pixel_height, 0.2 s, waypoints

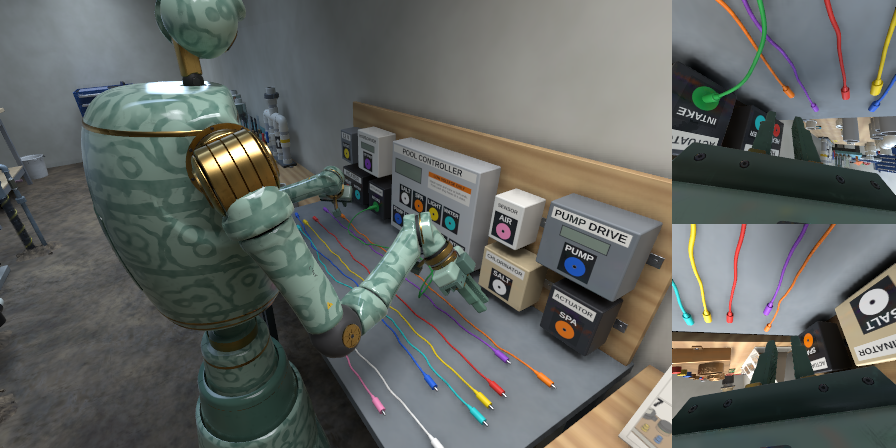R 288 538 593, 62 71 -33, 46 1 89, 20. L -15 561 1185, 12 71 69, -98 -2 20, 24. Base. Camera 655, -3 48 88, 100 6 0

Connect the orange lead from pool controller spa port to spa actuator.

R497315108499518500501 L339202088500483500500 B500500500
